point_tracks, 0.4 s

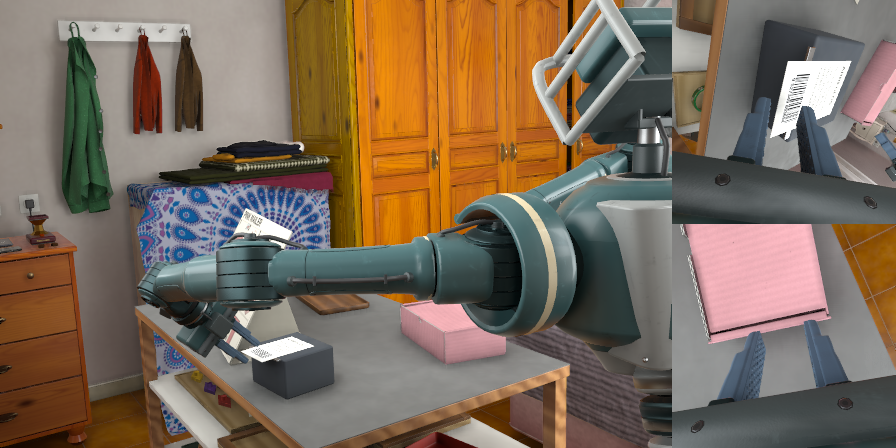R 299 159 1338, -9 83 55, 95 -9 30, 36. L -161 224 1214, 59 60 54, 53 -79 30, 25. Base. Camera 503, -5 -99 -16
0: (500.3, 254.3, 1.272)
1: (474.0, 305.2, 1.329)
2: (498.9, 301.7, 1.346)
10: (198.7, 312.3, 1.150)
11: (252.5, 337.3, 1.221)
12: (238.2, 358.4, 1.208)
base: (0.000, 0.000, 0.000)

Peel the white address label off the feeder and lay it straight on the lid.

0: (500.5, 254.2, 1.272)
1: (474.2, 305.1, 1.329)
2: (499.0, 301.5, 1.346)
10: (200.7, 313.4, 1.153)
11: (254.2, 338.2, 1.225)
12: (240.0, 359.3, 1.211)
